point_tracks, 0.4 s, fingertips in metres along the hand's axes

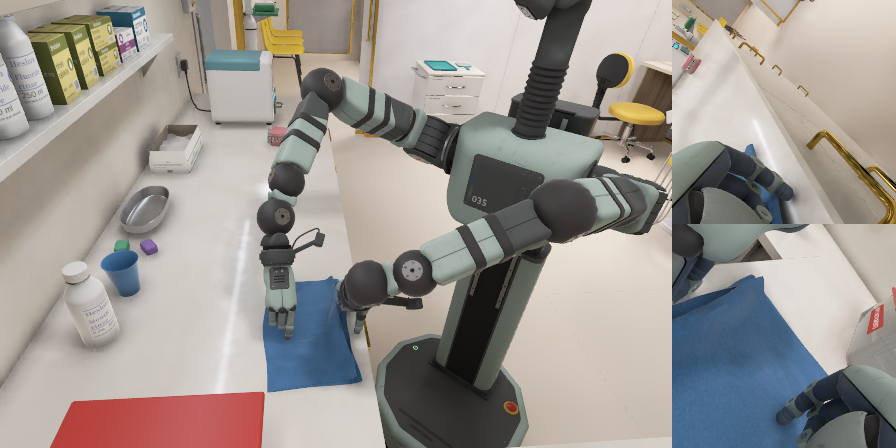R -93 187 780, -5 83 56, 15 56 -81, 28, tips 13 11 105, 13 67 105, 6 37 62, -8 34 56. L 36 181 798, -5 83 56, 16 56 -81, 28, tips 13 -11 104, 14 -67 105, 6 -36 62, -8 -34 56. Camera 610, 4 -83 -56
0: (284.9, 273.9, 0.712)
1: (285.3, 312.3, 0.799)
2: (286.6, 331.6, 0.760)
3 thumb: (0.013, 0.011, 0.105)
4 index: (0.013, 0.067, 0.105)
5 middle: (0.006, 0.037, 0.062)
6 ring: (-0.008, 0.034, 0.056)
10: (358.8, 268.8, 0.731)
11: (356.0, 325.5, 0.778)
12: (351.1, 307.1, 0.817)
13 thumb: (0.013, -0.011, 0.104)
14 index: (0.014, -0.067, 0.105)
15 middle: (0.006, -0.036, 0.062)
16 ring: (-0.008, -0.034, 0.056)

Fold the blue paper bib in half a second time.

0: (284.4, 275.9, 0.715)
1: (285.0, 313.1, 0.804)
2: (286.3, 333.2, 0.763)
3 thumb: (0.013, 0.010, 0.104)
4 index: (0.012, 0.070, 0.105)
6 ring: (-0.008, 0.034, 0.055)
10: (353.8, 257.9, 0.716)
11: (351.4, 316.5, 0.763)
12: (346.6, 298.1, 0.802)
13 thumb: (0.013, -0.010, 0.104)
14 index: (0.013, -0.068, 0.106)
15 middle: (0.006, -0.037, 0.061)
